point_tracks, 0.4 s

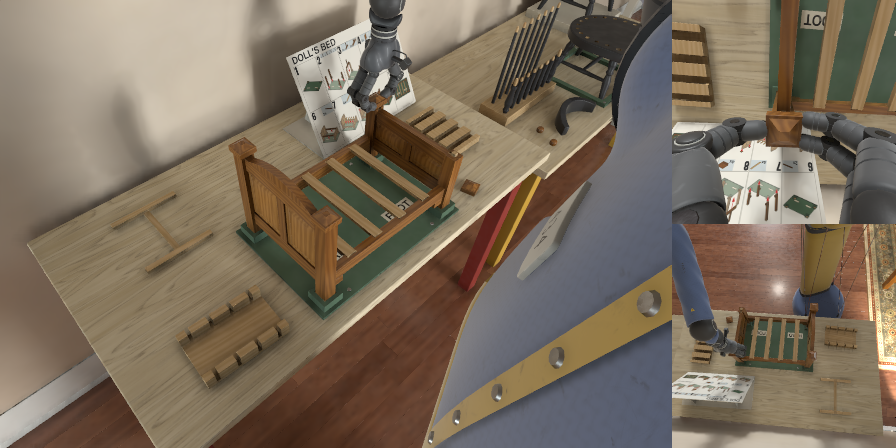R 104 -318 1215, -3 66 75, -73 50 -46, 36, tips 0 -30 158, 15 28 160, -15 28 160. Base. Camera 1694, 2 -64 -77
0: (379.5, 59.1, 1.125)
1: (382.1, 97.4, 1.228)
2: (367.2, 105.5, 1.202)
3: (0.000, -0.030, 0.158)
4: (0.015, 0.028, 0.160)
5: (-0.015, 0.028, 0.160)
base: (0.000, 0.000, 0.000)

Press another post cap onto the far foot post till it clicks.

0: (379.1, 62.5, 1.131)
1: (379.7, 101.3, 1.231)
2: (368.8, 107.3, 1.212)
3: (0.000, -0.017, 0.152)
4: (0.015, 0.017, 0.156)
5: (-0.015, 0.017, 0.156)
